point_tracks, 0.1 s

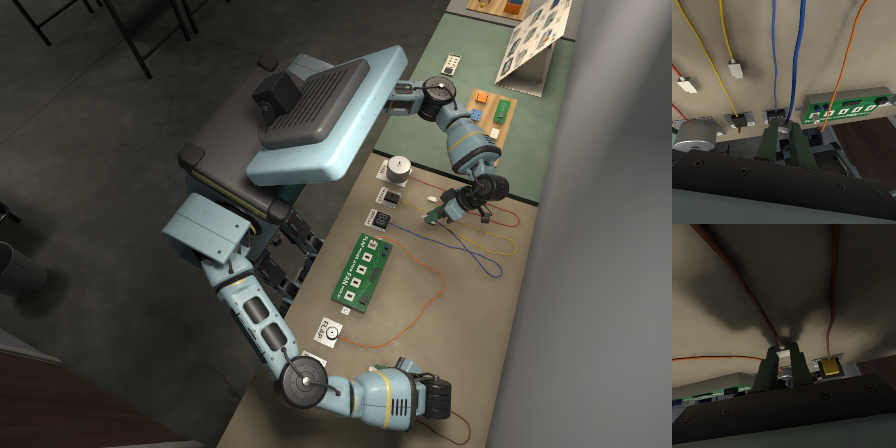R 112 404 984, -52 9 85, -54 74 -40, 17. L 286 -22 1101, -56 35 75, -52 56 -65, 17. Base. Camera 1081, -3 -49 -87
0: (406.9, 385.0, 0.882)
1: (379.8, 365.8, 0.991)
2: (373.1, 378.2, 0.977)
10: (461.7, 200.3, 1.011)
11: (427.0, 219.2, 1.089)
12: (431.3, 212.6, 1.113)
base: (0.000, 0.000, 0.000)

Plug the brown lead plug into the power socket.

0: (405.2, 384.6, 0.857)
1: (377.7, 366.8, 0.966)
2: (374.1, 373.8, 0.959)
10: (461.7, 200.2, 1.011)
11: (428.0, 217.6, 1.095)
12: (430.3, 214.0, 1.108)
